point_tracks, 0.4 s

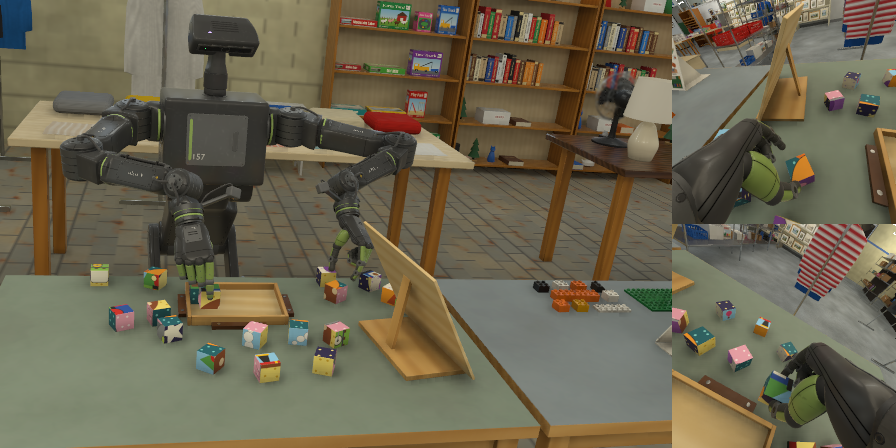R -264 134 1486, 8 93 37, 25 34 -91, 23, tips 15 20 124, 15 71 126, 7 43 68, -10 41 61, -22 40 55. L 18 113 1735, -36 93 0, -77 -29 57, 34, tips 15 -13 125, 15 -80 126, 6 -44 74, -10 -40 66, -21 -39 59. Base. Camera 742, 11 -94 -33
0: (198.8, 234.1, 1.442)
1: (206.6, 283.2, 1.505)
2: (208.4, 291.7, 1.466)
3: (0.015, 0.020, 0.124)
4: (0.015, 0.071, 0.126)
5: (0.007, 0.043, 0.068)
6: (-0.010, 0.041, 0.061)
7: (-0.022, 0.040, 0.055)
10: (360.2, 223.5, 1.735)
11: (334.0, 266.1, 1.750)
12: (351.0, 273.5, 1.720)
13: (0.015, -0.013, 0.125)
14: (0.015, -0.080, 0.126)
15: (0.006, -0.044, 0.074)
16: (-0.010, -0.040, 0.066)
17: (-0.021, -0.039, 0.059)
base: (0.000, 0.000, 0.000)

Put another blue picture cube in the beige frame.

0: (199.6, 230.3, 1.462)
1: (201.8, 278.2, 1.526)
2: (210.0, 282.8, 1.508)
3: (0.015, 0.024, 0.123)
4: (0.016, 0.066, 0.125)
7: (-0.021, 0.040, 0.055)
10: (360.4, 223.6, 1.735)
11: (334.1, 266.2, 1.750)
12: (351.2, 273.5, 1.719)
16: (-0.010, -0.040, 0.065)
